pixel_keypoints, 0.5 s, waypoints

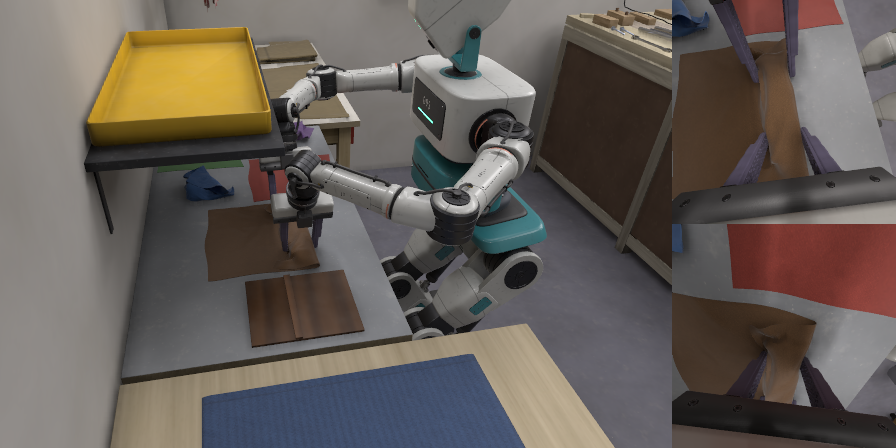R -116 -25 1347, 7 97 25, 98 -12 18, 60. L -85 45 1244, -9 59 80, 98 -11 19, 60. Base. Camera 756, 1 -83 -56

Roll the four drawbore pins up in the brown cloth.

R456412501445483502473479500 L472478502485522501454527502 B500500500
